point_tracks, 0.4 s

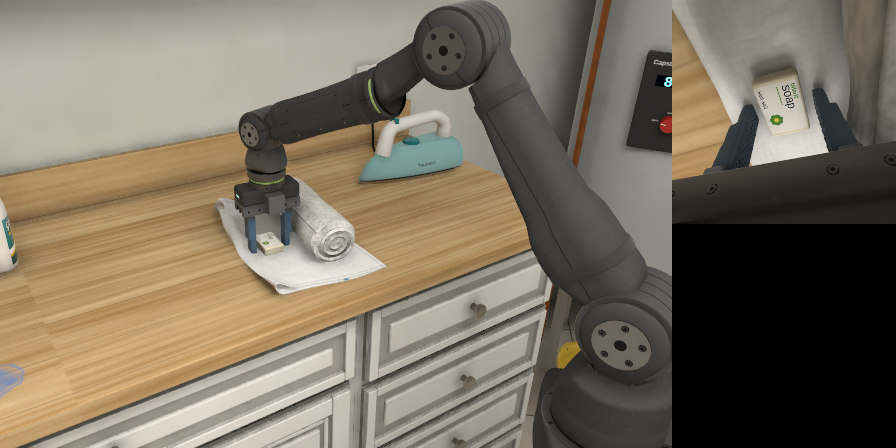R -127 34 1191, -2 89 46, 88 -21 43, 56. Camera 595, 1 -89 -46
0: (265.9, 182.6, 1.135)
1: (249.1, 245.3, 1.174)
2: (286.4, 236.4, 1.207)

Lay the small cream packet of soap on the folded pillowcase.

0: (265.5, 168.4, 1.122)
1: (248.5, 232.2, 1.161)
2: (286.3, 223.6, 1.194)
